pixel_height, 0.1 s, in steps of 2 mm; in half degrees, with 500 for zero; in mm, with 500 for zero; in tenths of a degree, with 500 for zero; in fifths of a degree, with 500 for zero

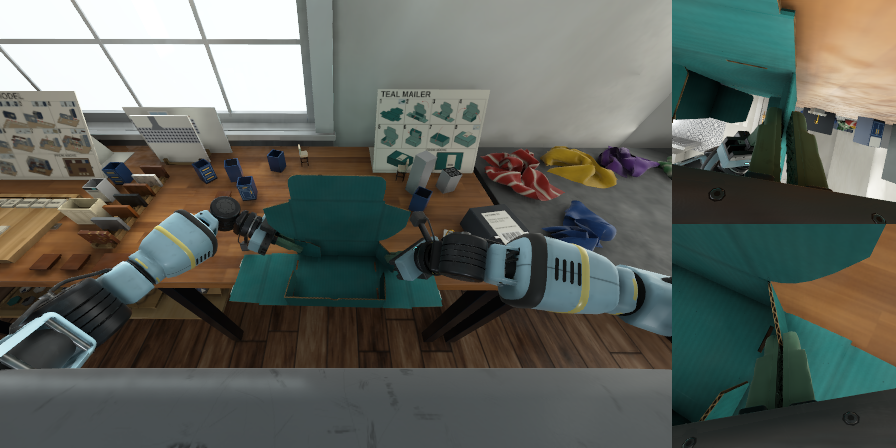R 143 500 306, -36 79 49, 81 1 59, 2. L -103 517 353, 88 44 -18, 20 1 98, 7. Base. Head 0 50. Camera 1360, 0 77 64, 100 0 0

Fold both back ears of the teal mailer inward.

R390257429500500500498 L298245421500500500499 B500500500
